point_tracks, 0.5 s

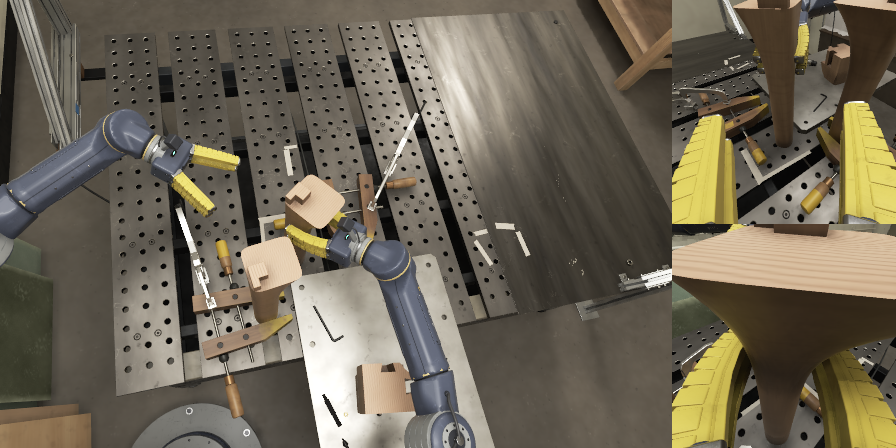R -84 -11 1000, -85 -41 31, 52 -73 45, 61. L -248 -80 977, 84 47 26, -31 82 -47, 105. Camera 1198, 14 -38 -91
0: (343.6, 240.3, 0.963)
1: (288.7, 231.2, 0.982)
2: (308.3, 205.5, 1.018)
10: (174.5, 160.1, 0.945)
11: (212.2, 209.7, 0.947)
12: (236.3, 166.1, 1.006)

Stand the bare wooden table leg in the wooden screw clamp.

0: (345.8, 235.5, 0.937)
1: (292.2, 222.5, 0.961)
2: (306.8, 203.5, 0.987)
10: (174.4, 160.1, 0.945)
11: (212.2, 209.7, 0.947)
12: (236.3, 166.2, 1.006)
